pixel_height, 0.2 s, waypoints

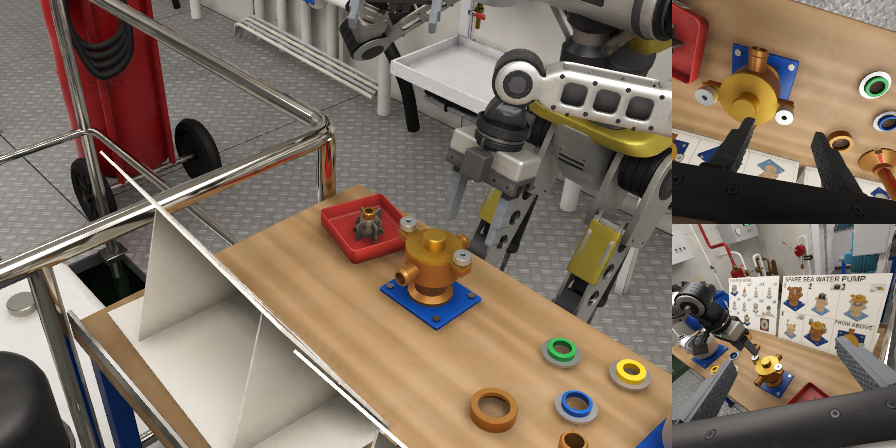R 82 438 1118, -18 29 -94, -98 1 19, 110. L 180 616 841, -20 97 -13, 67 3 -74, 64. Base. Camera 777, 0 59 81, 100 1 0

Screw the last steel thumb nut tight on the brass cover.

R392020339 L488198192480500529511 B500500500
